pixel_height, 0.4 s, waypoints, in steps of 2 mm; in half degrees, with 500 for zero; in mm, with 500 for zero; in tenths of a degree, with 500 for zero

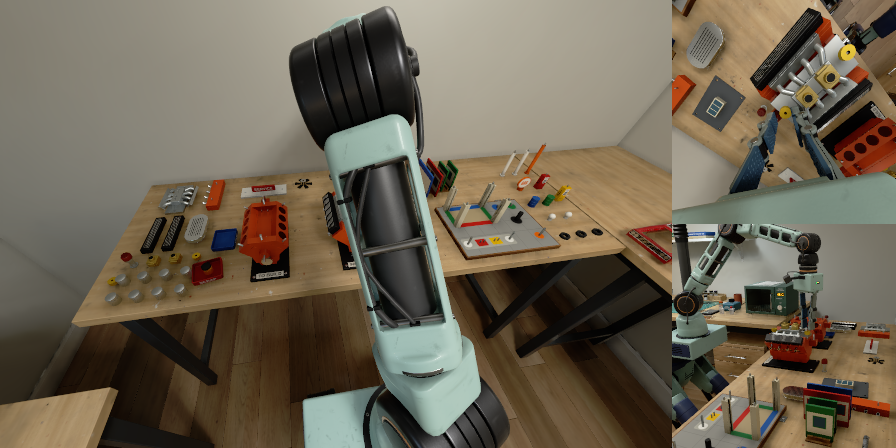R 47 415 584, 0 100 -1, -38 0 -93, 27. Base. Camera 1392, 0 71 70, 100 0 0

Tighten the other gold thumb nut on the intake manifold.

R352179489500395501500 B500500500
